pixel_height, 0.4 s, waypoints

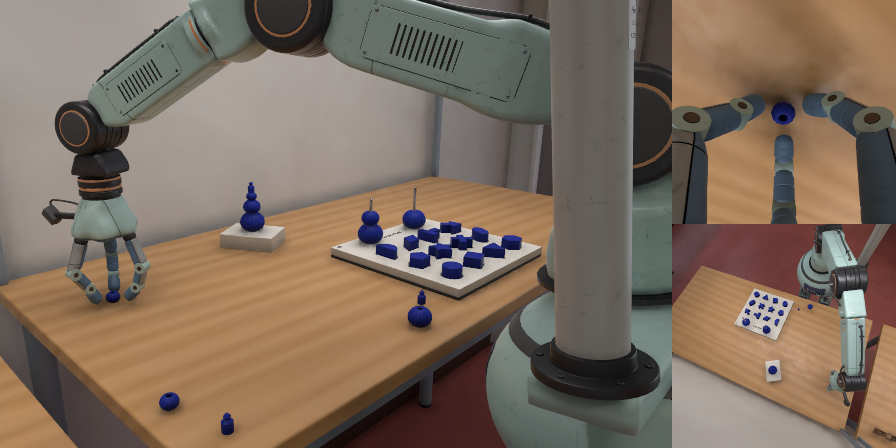R -344 344 792, 0 100 0, 67 0 75, 37, tips 0 -26 147, 23 13 147, -24 14 147. Base. Camera 365, 0 29 96, 100 0 0

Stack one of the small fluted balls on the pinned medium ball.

R112292014501501500485t500508500i493496500m508495500 B499500500
